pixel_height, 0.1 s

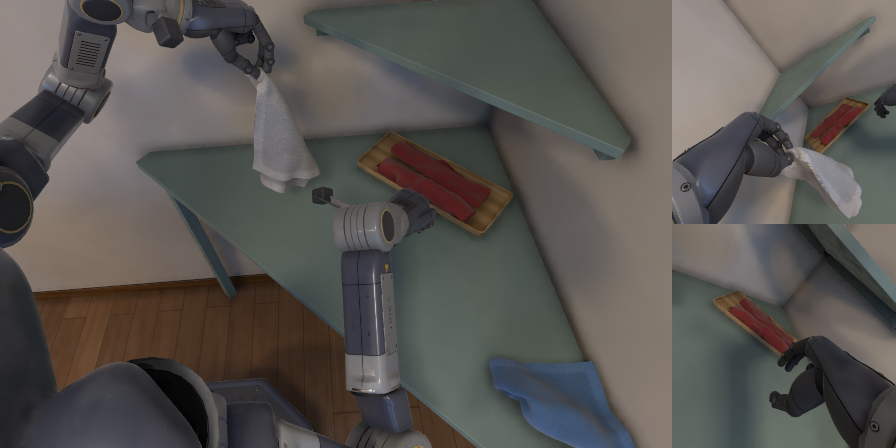R 92 633 446, 10 99 14, 59 -17 79, 40, tips 15 19 124, 24 74 125, 6 74 125, -10 40 66, -22 39 60. L -145 384 596, 22 97 14, -80 26 -54, 0, tips 17 -42 124, 24 -59 124, 5 -53 126, -10 -43 56, -22 -42 51. Base. Camera 776, -4 81 59, 100 5 0

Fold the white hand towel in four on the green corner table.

R400228143500500500501t500500500m500500500r500500500l500500500 L256067392t500479491i499506498m500512493r500500500l500500500 B500500500
